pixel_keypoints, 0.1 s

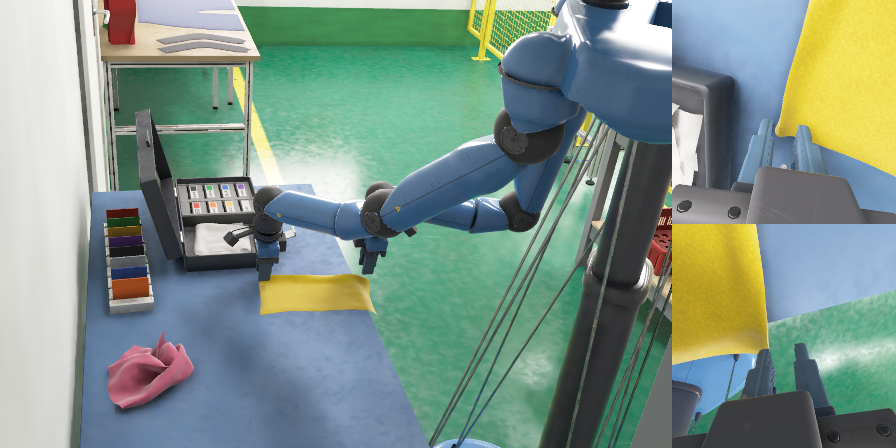R 76 103 1978, -13 73 67, -20 -68 71, 22. L -176 115 1917, -13 73 67, 20 68 -70, 22. Base. Camera 1102, 8 -86 -50

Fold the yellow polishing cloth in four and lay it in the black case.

R539496490533557492529539492 L431504490429567491427548491 B500500500
